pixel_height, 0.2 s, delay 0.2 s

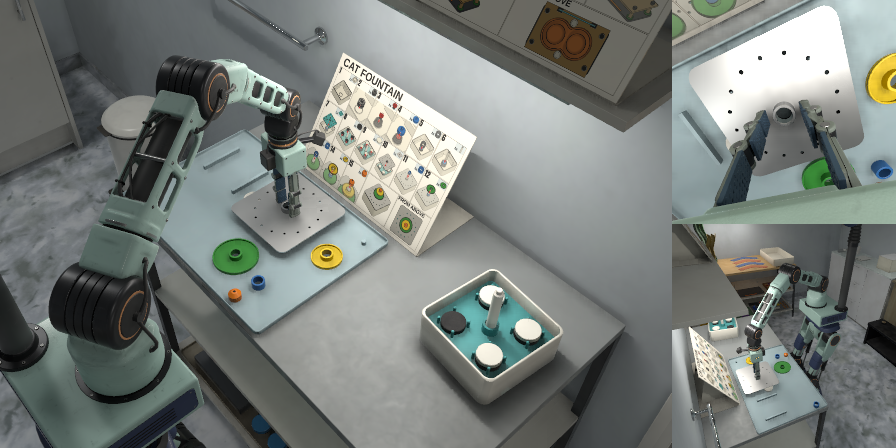R -121 1154 1187, 0 100 0, 56 0 -83, 46. Base. Camera 1205, -1 72 69, 100 1 0

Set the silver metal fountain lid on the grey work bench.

R286200051500500500474 B500500500
